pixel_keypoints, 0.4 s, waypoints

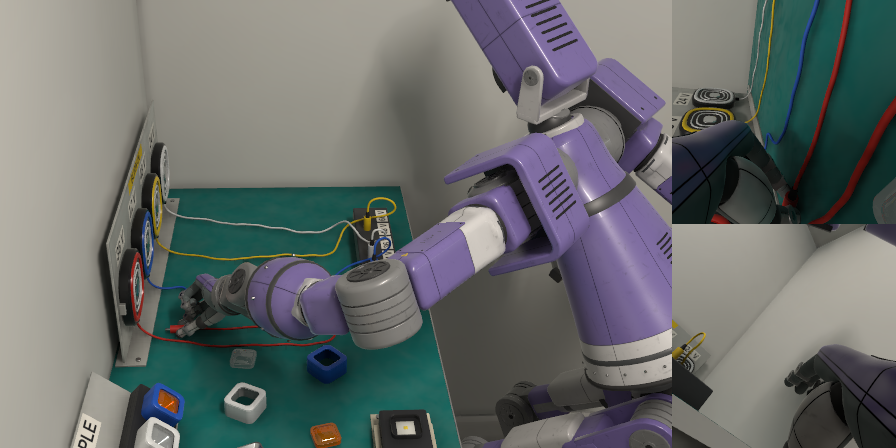R 297 -12 1827, -84 6 55, -29 -89 -35, 96, tips 15 -12 123, 21 106 124, 4 106 125, -13 107 122. L -259 174 1521, -72 61 33, 6 53 -85, 3, tips 15 -34 125, 15 -61 127, 7 -44 74, -10 -40 66. Base. Camera 954, 2 -86 -52

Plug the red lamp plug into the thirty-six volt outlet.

R698484500t500500500i500500500m500500500r500500500 L395585497348653498348642496t502485495i503518494m500500497r500500497 B500500500
